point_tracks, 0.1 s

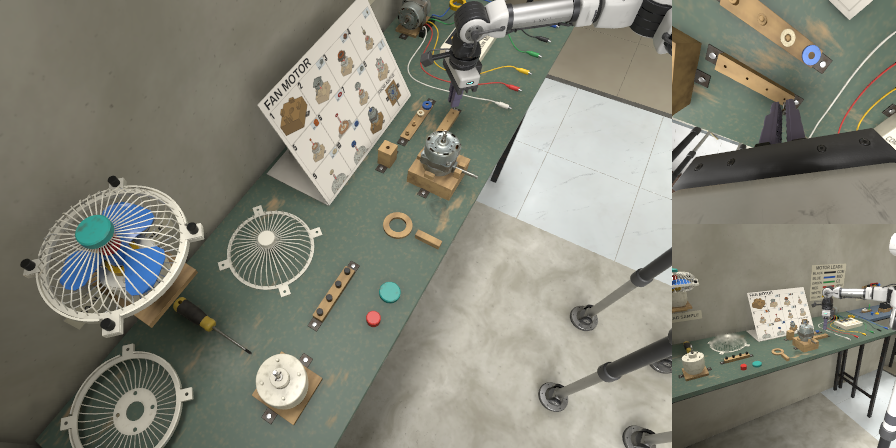R 302 -318 1139, 6 49 87, -21 -84 49, 8. Base. Camera 913, -6 -50 -87
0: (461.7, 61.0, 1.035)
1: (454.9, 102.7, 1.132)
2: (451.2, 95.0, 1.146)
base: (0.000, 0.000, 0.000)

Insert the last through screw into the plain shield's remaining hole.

0: (465.7, 42.8, 0.991)
1: (457.8, 86.7, 1.091)
2: (455.0, 81.1, 1.101)
